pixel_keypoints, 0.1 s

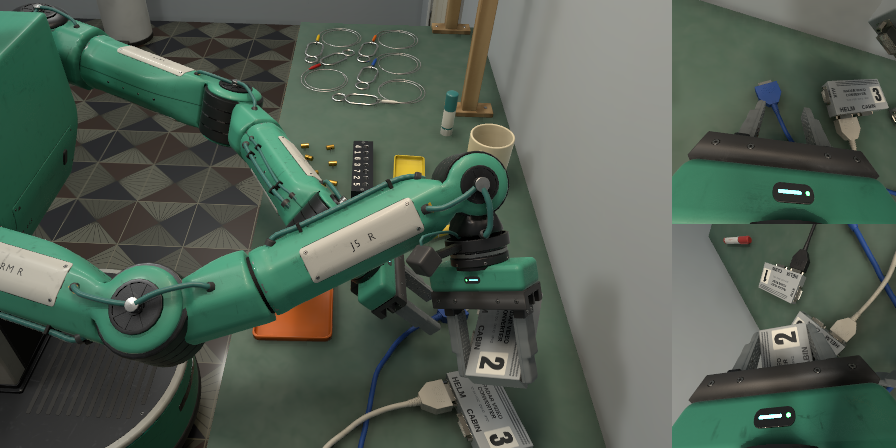R 180 161 654, 17 98 7, -76 8 65, 65. L 132 122 832, 72 56 40, -5 62 -78, 54. Camera 696, 1 -73 -68

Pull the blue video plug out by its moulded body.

R642556499689716504628708495 L523523486584621487580567488
